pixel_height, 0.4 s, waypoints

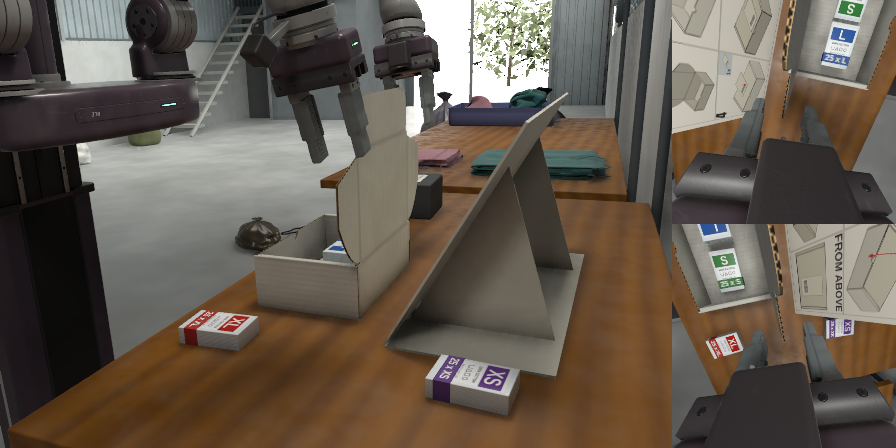R 0 98 681, 22 97 12, 91 -16 -39, 44. L 118 99 959, 6 97 -26, -91 16 39, 44. Base. Camera 330, -1 27 96, 100 4 0

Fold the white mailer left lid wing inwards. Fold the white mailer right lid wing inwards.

R341170204505499511482 L413136204505500511482
